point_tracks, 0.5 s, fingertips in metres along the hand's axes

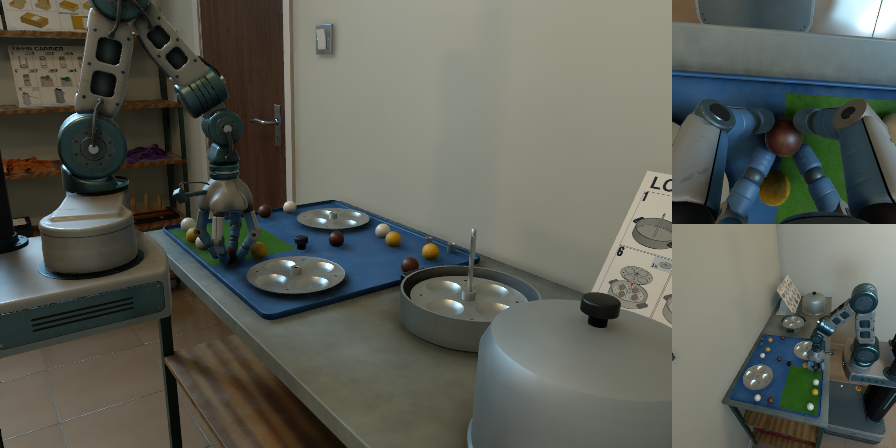R -226 57 1154, -1 96 29, 13 -29 95, 32, tips 0 -25 157, 25 0 157, 0 25 158, -26 0 157. Base. Camera 1243, 1 -96 -29
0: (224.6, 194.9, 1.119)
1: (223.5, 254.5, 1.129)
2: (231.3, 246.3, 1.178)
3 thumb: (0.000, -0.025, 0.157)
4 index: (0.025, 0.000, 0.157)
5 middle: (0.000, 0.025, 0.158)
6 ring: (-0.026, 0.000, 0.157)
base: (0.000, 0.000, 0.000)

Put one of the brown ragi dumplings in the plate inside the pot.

0: (244.4, 180.6, 1.086)
1: (244.2, 240.8, 1.104)
2: (249.3, 235.0, 1.139)
3 thumb: (0.000, -0.022, 0.156)
4 index: (0.021, 0.000, 0.156)
5 middle: (0.000, 0.021, 0.156)
6 ring: (-0.021, 0.000, 0.155)
